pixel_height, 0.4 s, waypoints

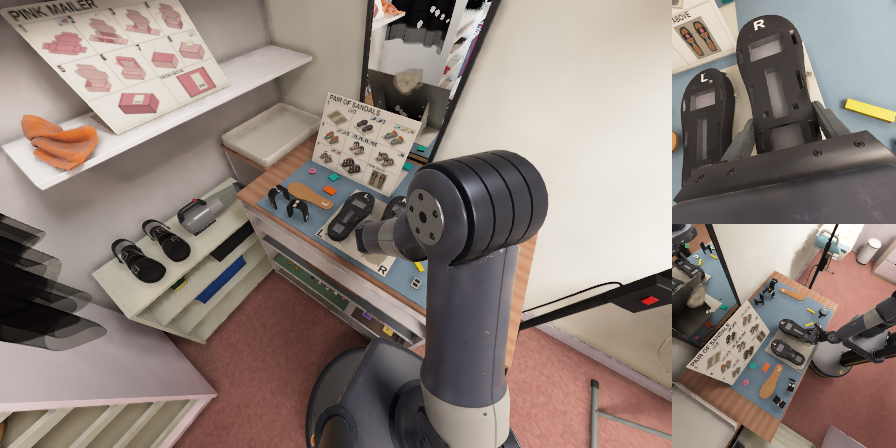R 169 631 426, 38 73 56, 83 1 -56, 79. Base. Camera 707, 0 81 59, 100 0 0

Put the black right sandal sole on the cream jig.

R380241058500500500490 B500500500
